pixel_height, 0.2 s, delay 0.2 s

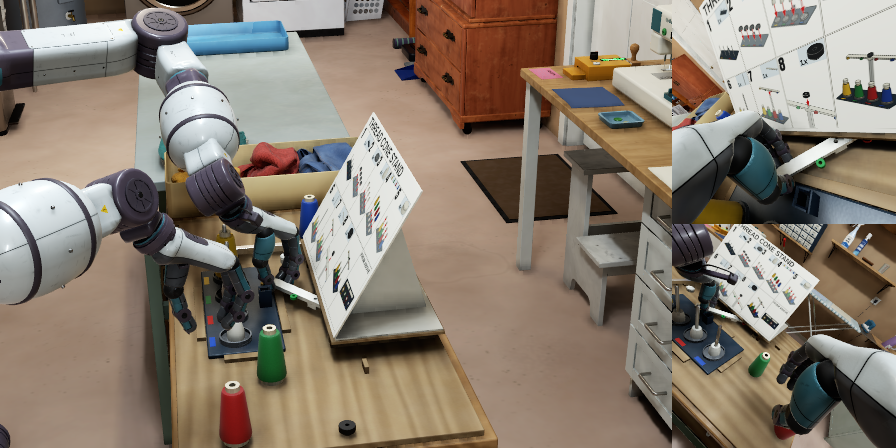R -212 786 1403, 0 100 0, 93 0 36, 35, tips 21 30 153, 34 85 155, 9 86 155. L -131 925 1794, 2 100 -3, -67 -1 -74, 16, tips 21 -39 153, 34 -76 154, 9 -76 153. Base. Camera 971, -1 41 91, 100 2 0

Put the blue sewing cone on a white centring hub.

R207317185500500500499t500500500i500500500 L274279047504506505485t503470489i497514494m499514494 B500500500
